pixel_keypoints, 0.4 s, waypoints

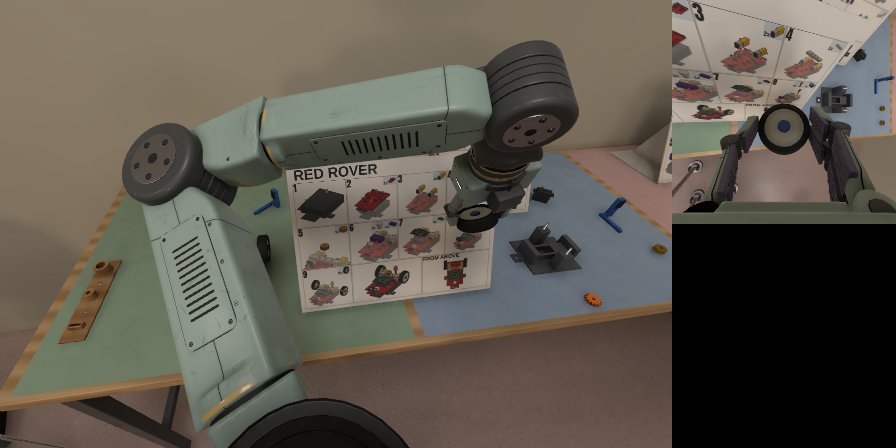R 228 -23 482, 25 36 90, 94 -32 -14, 63. Base. Head -8 45. Camera 572, 0 -71 -71

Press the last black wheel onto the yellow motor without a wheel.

R555434451531507450568470491 B500500500
